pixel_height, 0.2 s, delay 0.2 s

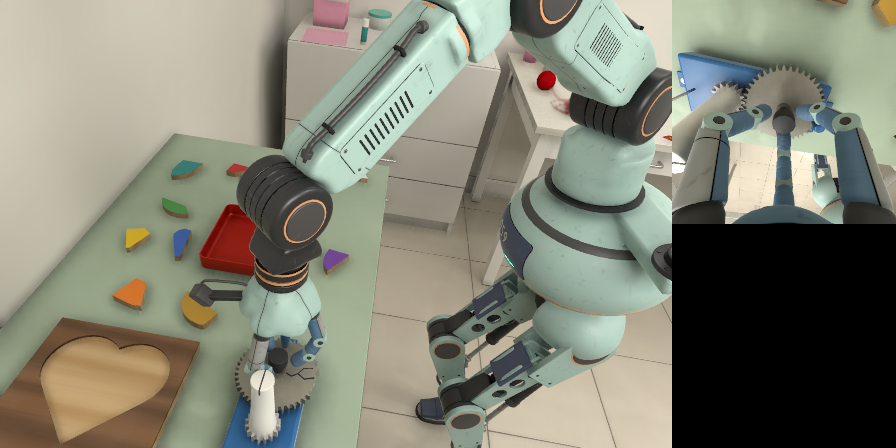R -28 536 387, -1 100 -1, 44 1 90, 33, tips 0 -25 146, 21 13 147, -21 12 147. Base. Camera 606, 6 62 78, 100 -9 0

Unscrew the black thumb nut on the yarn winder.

R277356070500498500490t500504500i496497500m505497500
